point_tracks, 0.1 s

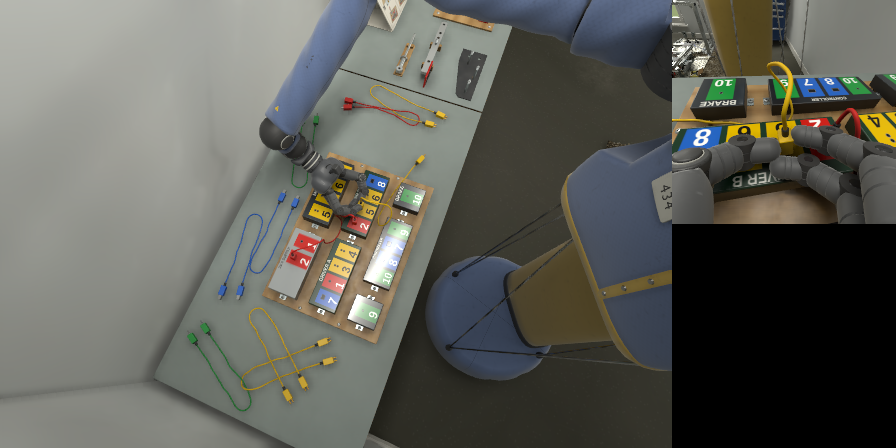R 72 -56 1174, 73 62 31, -56 79 -25, 0, tips 0 -15 158, 15 16 161, -15 -3 154. Base. Camera 2005, -5 -32 -95
0: (329.9, 177.7, 1.137)
1: (361.4, 201.5, 1.177)
2: (357.7, 206.8, 1.172)
3: (0.000, -0.015, 0.158)
4: (0.015, 0.016, 0.161)
5: (-0.015, -0.003, 0.154)
base: (0.000, 0.000, 0.000)

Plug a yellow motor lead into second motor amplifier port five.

0: (329.7, 177.8, 1.138)
1: (361.3, 201.6, 1.177)
2: (357.6, 206.9, 1.172)
3: (0.000, -0.009, 0.156)
4: (0.015, 0.011, 0.159)
5: (-0.015, -0.005, 0.152)
